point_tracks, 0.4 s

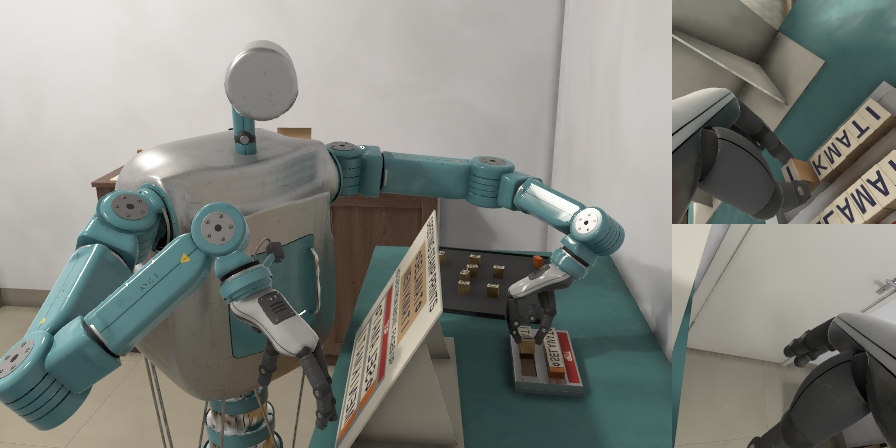R -52 213 847, 3 95 32, 71 21 -68, 96, tips 15 -12 123, 21 106 124, 4 106 125. L 342 201 1210, 0 99 13, 99 3 -17, 9, tips 15 -30 124, 15 -64 125, 7 -45 63. Base. Camera 650, -3 -95 -32
0: (288.6, 307.0, 0.808)
1: (263.9, 377.3, 0.886)
2: (326.0, 412.7, 0.807)
3: (0.015, -0.012, 0.123)
4: (0.021, 0.106, 0.124)
5: (0.004, 0.106, 0.125)
10: (529.9, 269.7, 1.194)
11: (535.5, 336.3, 1.207)
12: (518.7, 335.4, 1.212)
13: (0.015, -0.030, 0.124)
14: (0.015, -0.064, 0.125)
15: (0.007, -0.045, 0.063)
base: (0.000, 0.000, 0.000)

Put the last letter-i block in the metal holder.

10: (529.4, 279.0, 1.201)
11: (532.6, 345.0, 1.215)
12: (521.1, 344.4, 1.218)
13: (0.016, -0.044, 0.120)
14: (0.017, -0.049, 0.120)
